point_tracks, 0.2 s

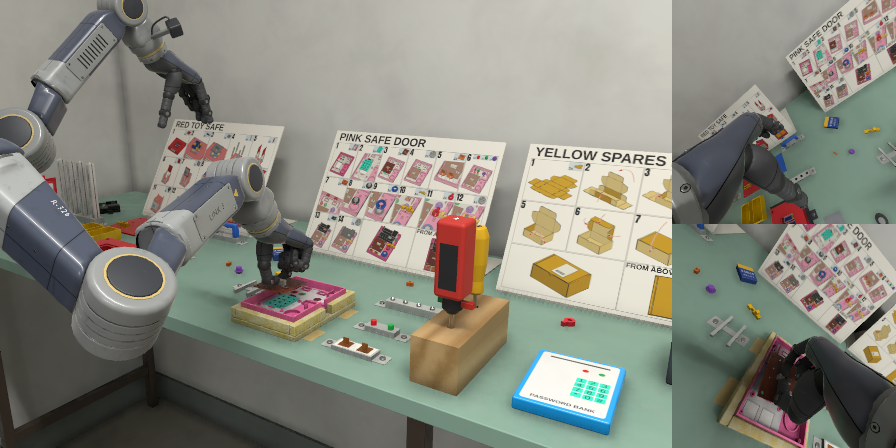R -95 106 1030, 0 96 28, 57 -23 79, 0, tips 18 36 106, 21 54 108, 6 45 63, -10 42 56, -22 41 51. L -300 -209 1186, 1 96 26, -57 22 -79, 96, tips 15 12 123, 21 -106 124, 4 -106 125, -13 -107 122, -28 -104 102. Base. Camera 428, -1 -96 -27
0: (278.0, 217.6, 0.997)
1: (276.4, 286.0, 1.022)
2: (283.8, 282.4, 1.038)
3: (0.018, 0.036, 0.106)
4: (0.021, 0.054, 0.108)
5: (0.006, 0.045, 0.063)
6: (-0.010, 0.042, 0.056)
7: (-0.022, 0.041, 0.051)
10: (180.5, 56.4, 1.154)
11: (161.8, 121.1, 1.140)
12: (206.4, 116.4, 1.232)
13: (0.015, 0.012, 0.123)
14: (0.021, -0.106, 0.124)
15: (0.004, -0.106, 0.125)
16: (-0.013, -0.107, 0.122)
17: (-0.028, -0.104, 0.102)
base: (0.000, 0.000, 0.000)

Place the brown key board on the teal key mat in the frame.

0: (278.3, 222.7, 1.000)
1: (276.8, 290.8, 1.025)
2: (284.1, 287.2, 1.040)
3: (0.020, 0.043, 0.103)
4: (0.021, 0.046, 0.104)
6: (-0.011, 0.042, 0.056)
10: (180.6, 56.5, 1.155)
11: (161.9, 121.2, 1.141)
12: (206.5, 116.5, 1.232)
